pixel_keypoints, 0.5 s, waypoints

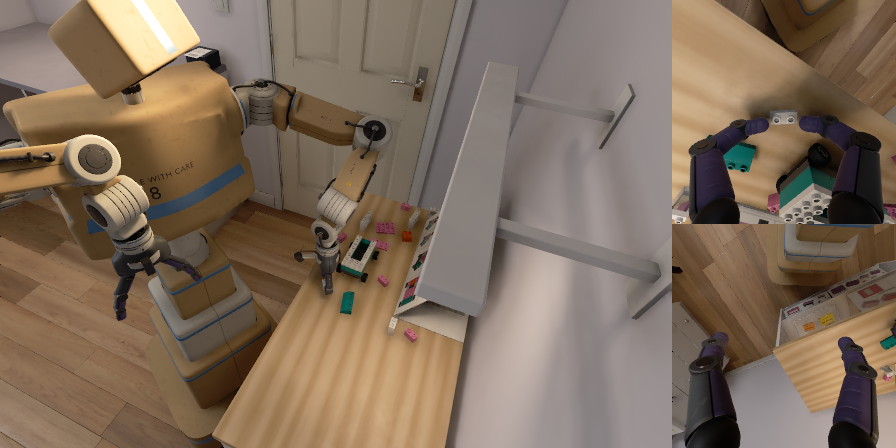R -345 137 723, -5 72 70, 77 -42 48, 126, tips 0 -74 146, 0 74 147. L -31 172 1073, -5 72 69, -18 -69 70, 32, tips 0 24 130, 0 -24 131. Base. Camera 1660, 5 -72 -70

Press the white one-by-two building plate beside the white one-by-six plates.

R305542500286632500360576500 L490539487488572486489590491t500499500i500500500 B500500500
